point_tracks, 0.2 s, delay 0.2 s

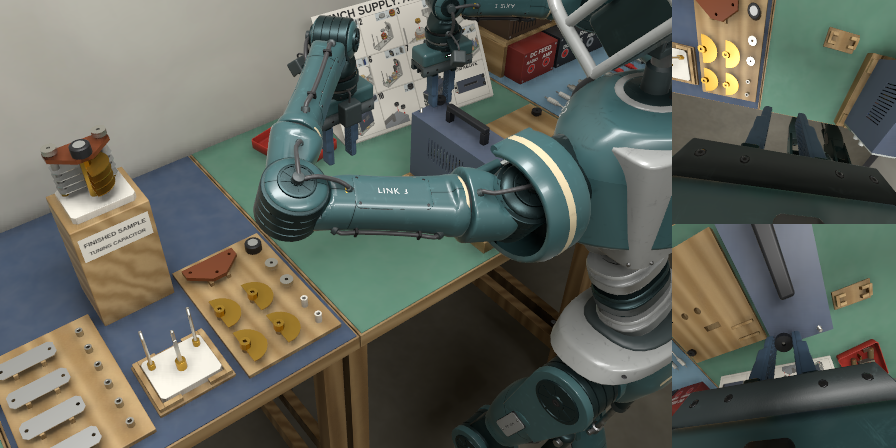R 209 -255 1479, 5 74 67, -89 33 -30, 23. L 6 -121 1226, 4 74 67, 82 -41 40, 34. Base. Camera 1001, -4 -74 -67
0: (441.6, 42.7, 1.399)
1: (447.9, 93.7, 1.486)
2: (429.8, 99.8, 1.473)
10: (335.9, 88.6, 1.145)
11: (351.9, 144.9, 1.236)
12: (325.5, 156.7, 1.215)
base: (0.000, 0.000, 0.000)

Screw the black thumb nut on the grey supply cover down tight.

0: (441.6, 42.6, 1.400)
1: (448.6, 97.0, 1.477)
2: (429.4, 96.4, 1.482)
10: (335.8, 88.6, 1.145)
11: (351.9, 144.9, 1.236)
12: (325.5, 156.7, 1.215)
